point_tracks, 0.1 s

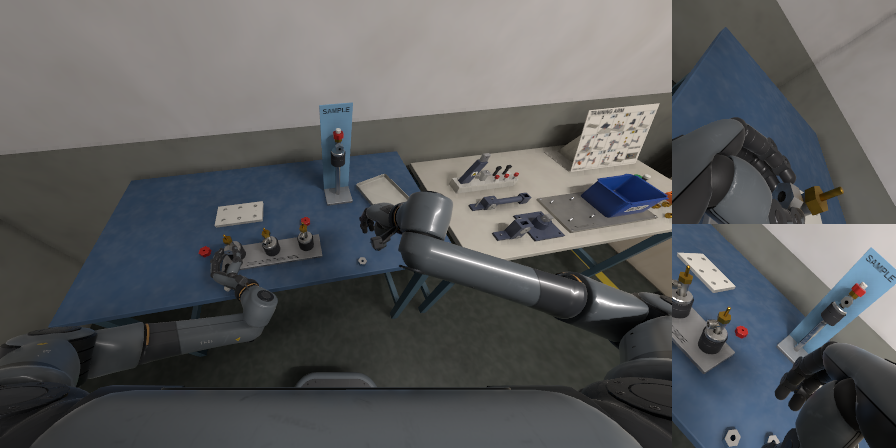R 99 33 589, -1 62 79, -37 -73 57, 43, tips 17 17 123, 26 77 124, 6 76 124, -13 40 67. L -336 87 699, -18 -78 60, 95 -29 -8, 23, tips 17 -27 123, 25 -65 124, 6 -67 124, -13 -42 56. Base. Head 0 52. Camera 697, 0 -62 -79
0: (380.0, 204.5, 0.495)
1: (378.3, 245.0, 0.571)
2: (367.1, 226.8, 0.607)
3: (0.017, 0.017, 0.123)
4: (0.026, 0.077, 0.124)
5: (0.006, 0.076, 0.124)
6: (-0.013, 0.040, 0.067)
10: (222.8, 287.5, 0.627)
11: (233.8, 249.1, 0.697)
12: (221.2, 252.9, 0.701)
13: (0.017, -0.027, 0.123)
14: (0.025, -0.065, 0.124)
15: (0.006, -0.067, 0.124)
16: (-0.013, -0.042, 0.056)
base: (0.000, 0.000, 0.000)
head: (0.000, 0.907)

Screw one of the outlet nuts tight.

0: (380.1, 204.5, 0.495)
1: (378.3, 245.0, 0.571)
2: (367.1, 226.8, 0.607)
3: (0.017, 0.017, 0.124)
6: (-0.013, 0.040, 0.066)
10: (222.4, 288.8, 0.624)
11: (232.4, 248.8, 0.689)
12: (222.0, 255.3, 0.705)
13: (0.017, -0.022, 0.123)
14: (0.025, -0.069, 0.124)
15: (0.006, -0.071, 0.124)
16: (-0.013, -0.042, 0.057)
